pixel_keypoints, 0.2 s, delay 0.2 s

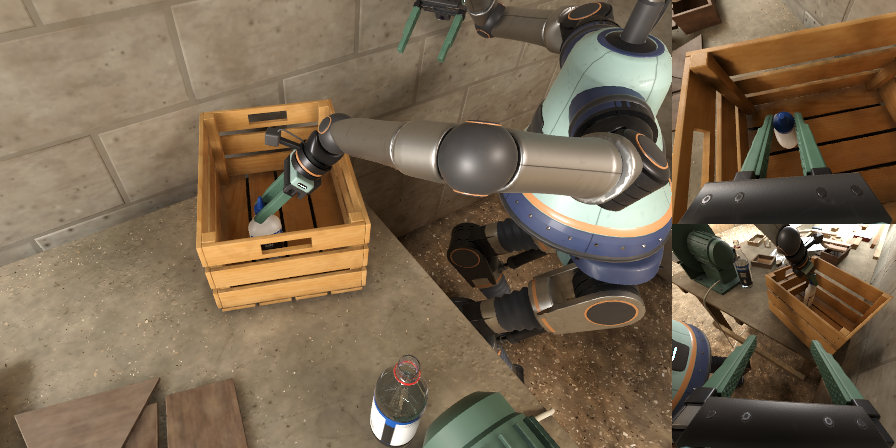R 181 -365 945, -40 92 -3, -85 -36 38, 80. L -144 -27 867, -65 54 53, -7 -74 66, 29. Camera 792, 0 -67 -74

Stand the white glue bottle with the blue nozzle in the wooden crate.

R606164500 L465429510427477499427489520
